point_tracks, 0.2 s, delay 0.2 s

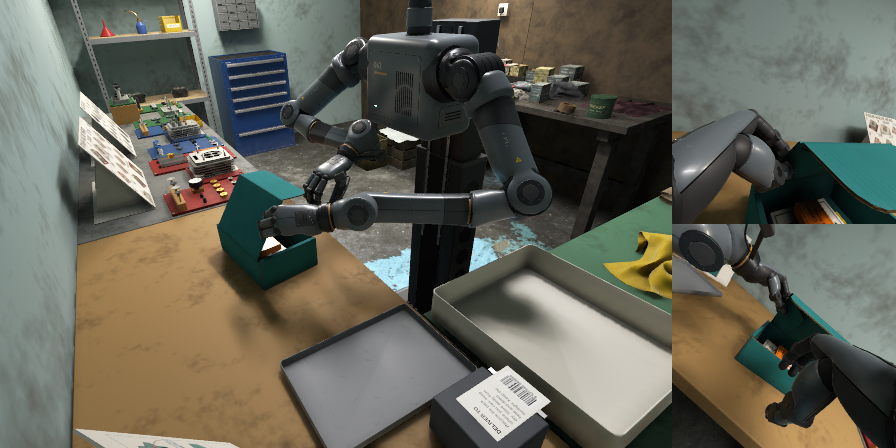R -27 -59 1071, -19 93 32, -76 7 -65, 52, tips 17 13 124, 27 81 124, 6 82 125, -16 82 121. L -154 -5 888, -64 19 75, 76 -1 65, 0, tips 16 -36 123, 24 -51 124, 6 -55 124, -14 -58 120. Base. Camera 597, -5 -86 -50
0: (333.3, 159.7, 1.032)
1: (334.9, 201.4, 1.094)
2: (315.0, 202.3, 1.047)
3: (0.017, 0.013, 0.124)
4: (0.027, 0.081, 0.124)
5: (0.006, 0.082, 0.125)
6: (-0.016, 0.082, 0.121)
10: (297.6, 210.1, 0.798)
11: (272.3, 221.0, 0.894)
12: (264.7, 221.1, 0.881)
13: (0.016, -0.036, 0.123)
14: (0.024, -0.051, 0.124)
15: (0.006, -0.055, 0.124)
16: (-0.014, -0.058, 0.120)
base: (0.000, 0.000, 0.000)

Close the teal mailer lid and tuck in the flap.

0: (333.1, 159.9, 1.031)
1: (334.8, 201.5, 1.094)
2: (314.9, 202.4, 1.047)
3: (0.017, 0.013, 0.123)
4: (0.027, 0.082, 0.125)
5: (0.006, 0.081, 0.125)
6: (-0.016, 0.081, 0.121)
10: (282.4, 210.1, 0.773)
11: (263.6, 219.4, 0.877)
12: (255.7, 221.3, 0.866)
13: (0.021, -0.063, 0.111)
14: (0.023, -0.037, 0.118)
15: (0.006, -0.043, 0.118)
16: (-0.014, -0.056, 0.119)
base: (0.000, 0.000, 0.001)
